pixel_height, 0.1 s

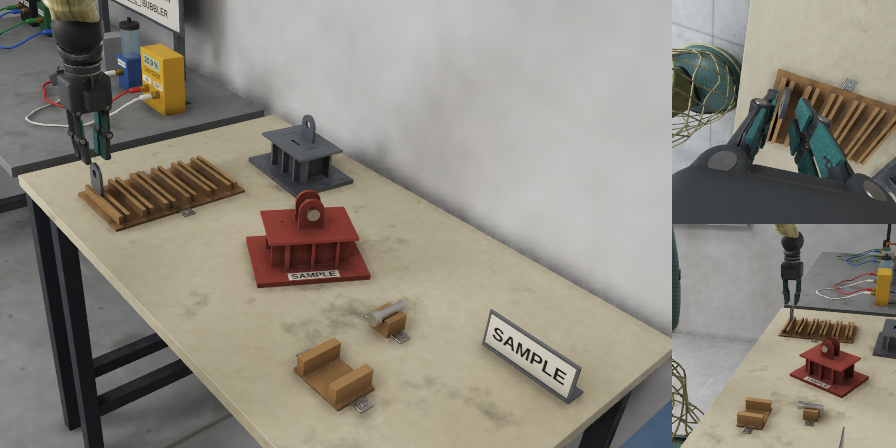R -420 596 1216, 1 100 0, 75 0 66, 26. Base. Camera 708, 4 51 86, 100 -8 0

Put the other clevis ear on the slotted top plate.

R092159090 B500500500
